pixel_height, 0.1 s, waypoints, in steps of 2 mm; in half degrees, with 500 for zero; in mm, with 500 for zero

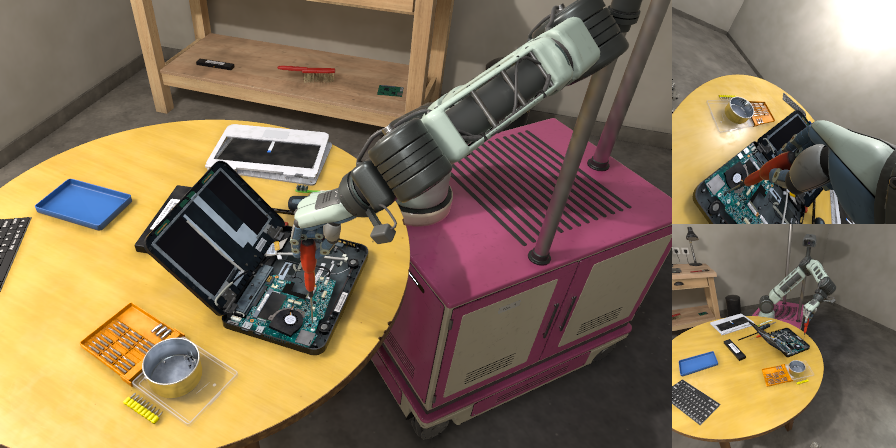R -29 569 592, -9 99 10, -98 -10 15, 2, tips 14 33 104, 16 62 108, 4 34 54, -8 32 49, -18 32 45. Camera 1523, 0 66 75, 100 0 0

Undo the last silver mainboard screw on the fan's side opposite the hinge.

R313254474500500500498t501512496i500487498m501501501r500500500l500500501
